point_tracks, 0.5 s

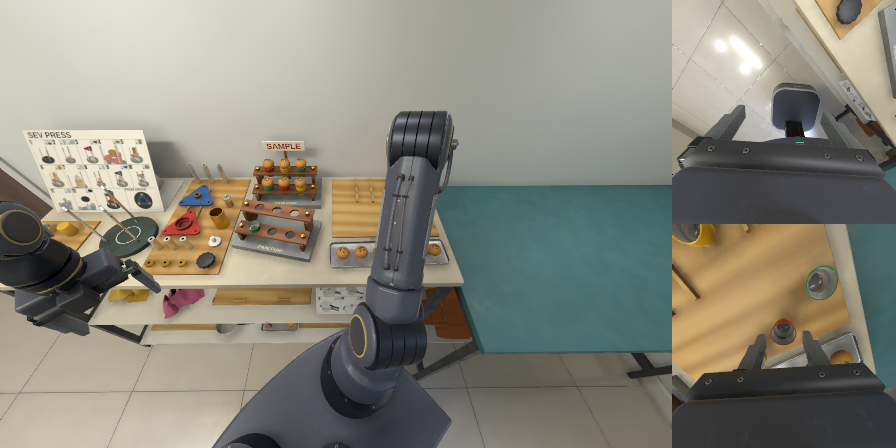R 260 -48 832, 0 65 76, 92 29 -24, 52. L -406 155 440, 0 64 77, 75 -50 42, 110. Base. Head -41 50. Camera 687, 0 -64 -77
0: (417.4, 183.1, 0.740)
1: (398.1, 206.6, 0.841)
2: (418.5, 212.2, 0.823)
10: (61.6, 275.3, 0.348)
11: (156.0, 284.1, 0.468)
12: (76.6, 329.4, 0.413)
base: (0.000, 0.000, 0.000)
head: (-0.716, 0.874)

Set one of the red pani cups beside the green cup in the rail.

0: (416.9, 184.2, 0.742)
1: (397.8, 207.5, 0.843)
2: (418.2, 213.1, 0.825)
10: (61.4, 275.5, 0.348)
11: (155.9, 284.2, 0.468)
12: (76.6, 329.5, 0.413)
